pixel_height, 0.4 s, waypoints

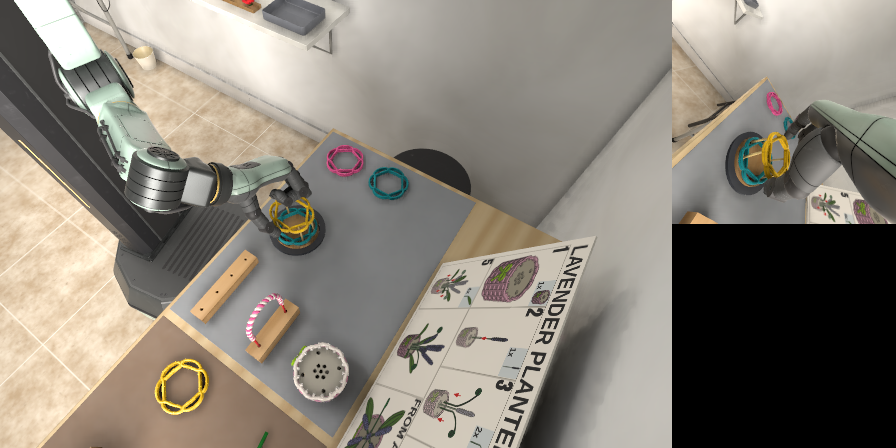R -102 619 395, 41 90 -16, 55 -11 83, 52, tips 19 9 149, 20 107 150, 8 52 85, -13 49 75. Camera 700, -2 86 51, 100 2 0

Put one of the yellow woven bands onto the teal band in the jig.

R288212075500500500499t500500500i500499500m500500502r500499502
